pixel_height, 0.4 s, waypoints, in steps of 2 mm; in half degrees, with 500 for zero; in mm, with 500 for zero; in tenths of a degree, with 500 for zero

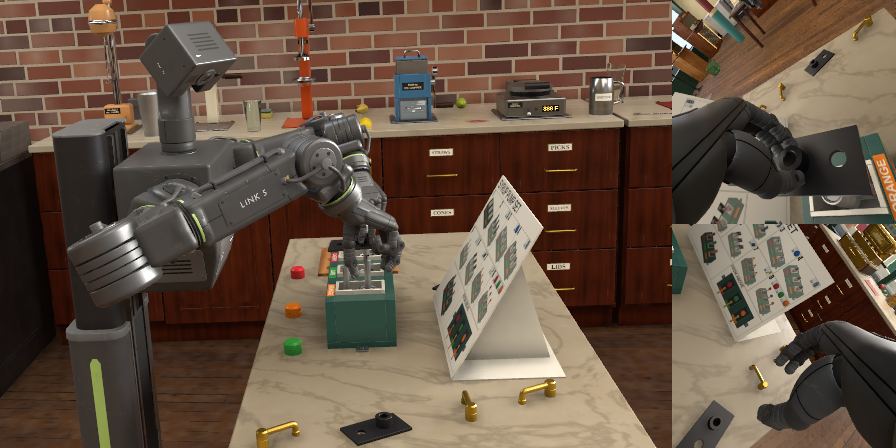R 33 395 1268, 0 100 1, 87 0 50, 41, tips 13 12 105, 20 66 106, 5 66 105, -8 34 55, -18 32 50. L 27 443 1626, 0 100 -1, -37 1 93, 19, tips 12 -23 105, 21 -55 106, 5 -54 105, -8 -36 47, -19 -35 43. Base. Camera 1448, -1 25 97, 100 5 0

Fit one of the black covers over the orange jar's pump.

R370266526500500500501t500499500i500500500m500500500r500500500l500500499 L364238496501493500485t502486496i498509497m500504499r500500500l501501501 B500500500
